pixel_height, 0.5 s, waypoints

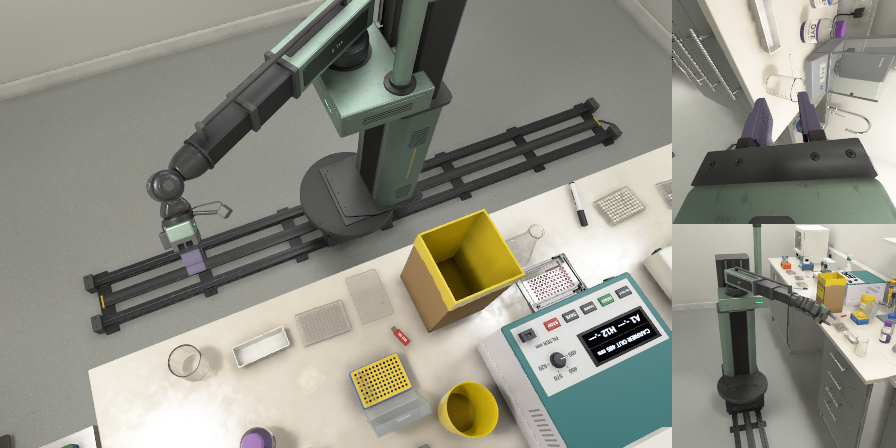R -292 948 350, 31 59 -75, 22 -81 -54, 34. Base. Camera 1418, 1 90 43, 100 -2 0

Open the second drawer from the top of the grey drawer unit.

R209282344498500499500
